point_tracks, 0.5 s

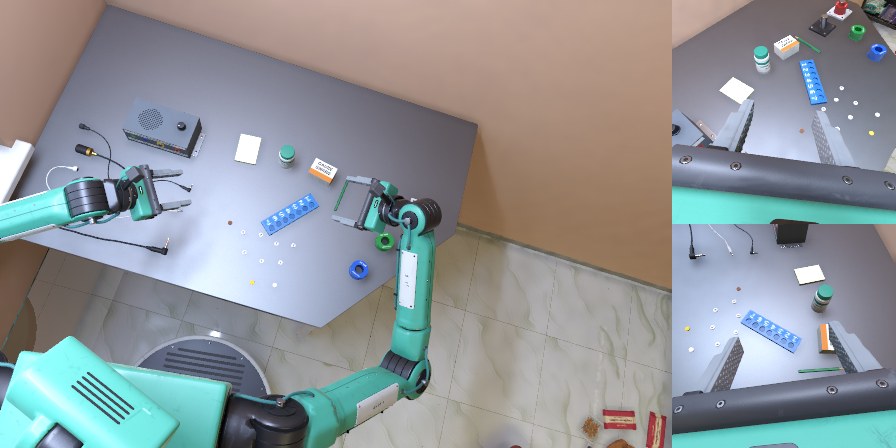R 22 -59 1236, -75 -21 62, 35 -93 11, 89. L -355 -82 1191, 68 -16 72, 29 95 -7, 61. Camera 1413, 14 -28 -95
0: (385.4, 207.7, 1.161)
1: (336.1, 219.6, 1.230)
2: (352.1, 177.0, 1.242)
10: (129.1, 193.3, 1.104)
11: (184.4, 204.1, 1.188)
12: (174.7, 170.4, 1.193)

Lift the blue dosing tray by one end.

0: (367.7, 185.0, 1.246)
1: (329.7, 210.8, 1.315)
2: (329.1, 173.0, 1.328)
10: (155.8, 211.2, 1.184)
11: (203.2, 214.1, 1.273)
12: (195.3, 194.0, 1.279)
